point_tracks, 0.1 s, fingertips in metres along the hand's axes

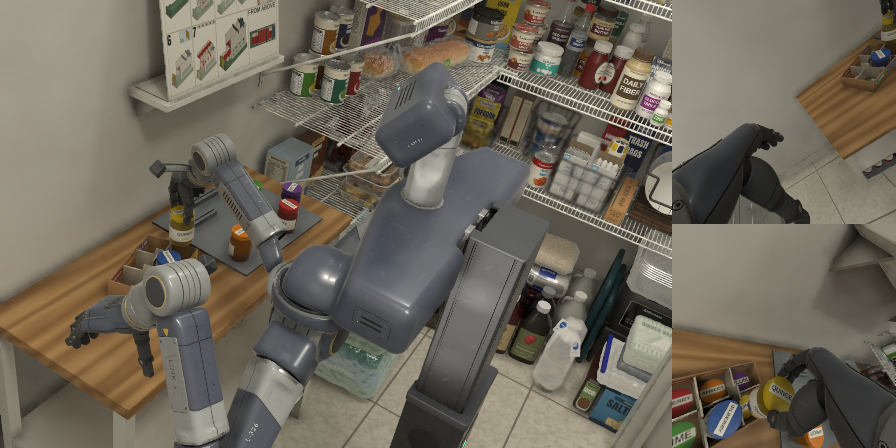R -337 -28 1552, -18 81 55, -45 -57 69, 44, tips 15 16 124, 24 74 125, 6 75 125, -10 42 56, -22 41 51. L -336 197 1092, -18 81 56, 85 41 -32, 96, tips 15 12 123, 21 -106 124, 4 -106 125, -13 -107 122, -28 -104 102. Base. Camera 1070, 18 -81 -56
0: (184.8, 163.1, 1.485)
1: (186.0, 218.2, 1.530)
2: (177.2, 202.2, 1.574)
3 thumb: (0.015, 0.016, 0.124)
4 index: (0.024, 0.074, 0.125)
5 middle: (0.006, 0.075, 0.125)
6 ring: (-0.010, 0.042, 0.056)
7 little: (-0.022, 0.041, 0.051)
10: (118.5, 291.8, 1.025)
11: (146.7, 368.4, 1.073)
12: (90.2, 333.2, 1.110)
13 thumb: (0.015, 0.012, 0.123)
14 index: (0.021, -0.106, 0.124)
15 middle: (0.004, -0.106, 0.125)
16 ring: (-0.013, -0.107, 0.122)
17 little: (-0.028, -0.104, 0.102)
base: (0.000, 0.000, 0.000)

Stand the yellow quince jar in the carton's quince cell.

0: (184.7, 164.4, 1.487)
1: (184.8, 217.5, 1.537)
2: (178.1, 205.2, 1.571)
3 thumb: (0.017, 0.043, 0.118)
4 index: (0.023, 0.062, 0.122)
5 middle: (0.005, 0.061, 0.121)
6 ring: (-0.010, 0.043, 0.056)
7 little: (-0.021, 0.041, 0.051)
10: (118.4, 292.2, 1.024)
11: (146.5, 368.8, 1.073)
12: (90.0, 333.5, 1.110)
